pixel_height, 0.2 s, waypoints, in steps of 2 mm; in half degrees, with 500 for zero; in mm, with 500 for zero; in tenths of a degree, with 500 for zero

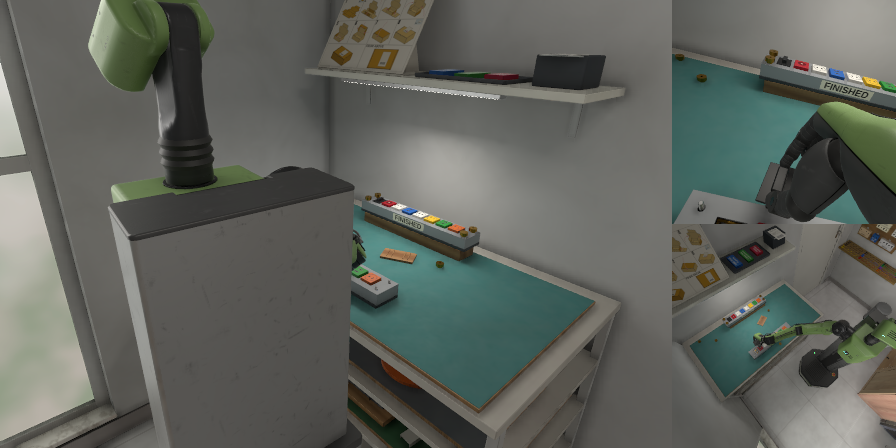R -58 553 1277, -17 93 32, 84 -3 54, 17, tips 15 26 124, 15 70 126, 6 45 63, -10 43 57. Base. Camera 1483, 1 40 92, 100 -1 0

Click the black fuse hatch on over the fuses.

R302222466509489506485t500509498i501492498m500500500r500499501
